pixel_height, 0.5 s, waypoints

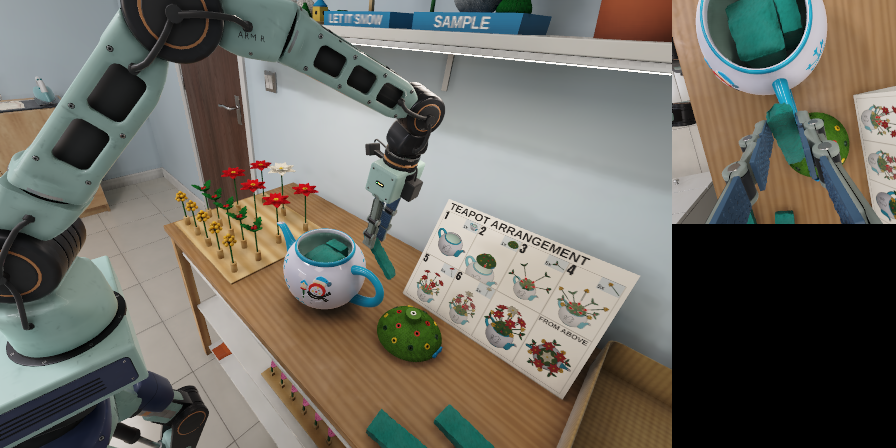R 101 389 574, -12 98 15, 69 -2 72, 28. Base. Camera 666, 2 53 84, 100 -4 0

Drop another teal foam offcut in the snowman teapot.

R341210298542496546498 B500500500
